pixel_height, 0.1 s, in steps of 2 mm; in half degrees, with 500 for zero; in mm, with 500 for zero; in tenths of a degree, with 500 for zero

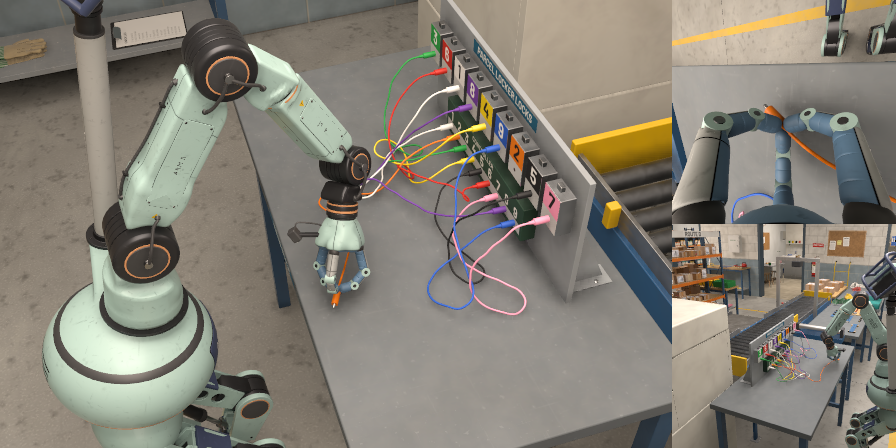R -67 1206 1052, -11 85 -51, 24 52 82, 5, tips 0 -12 130, 8 4 132, -10 5 132. Base. Camera 2088, -4 70 72, 100 6 0

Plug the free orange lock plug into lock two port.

R346273459510473494495t500502500i494497496m506498496 B500500500
